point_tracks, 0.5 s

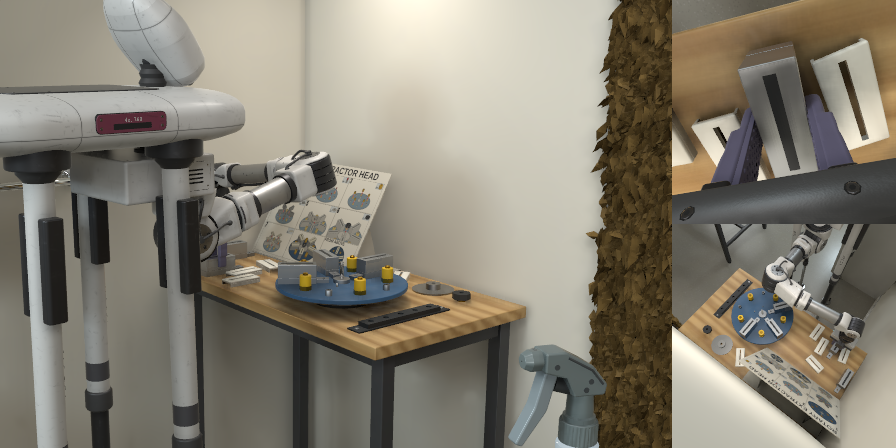R -309 96 2350, -1 98 20, -64 -16 75, 34. Base. Camera 595, 1 -98 -20
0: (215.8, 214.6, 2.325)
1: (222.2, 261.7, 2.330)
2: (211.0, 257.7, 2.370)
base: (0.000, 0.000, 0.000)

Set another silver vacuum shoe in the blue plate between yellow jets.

0: (229.4, 190.7, 2.285)
1: (232.6, 237.4, 2.303)
2: (227.4, 236.2, 2.316)
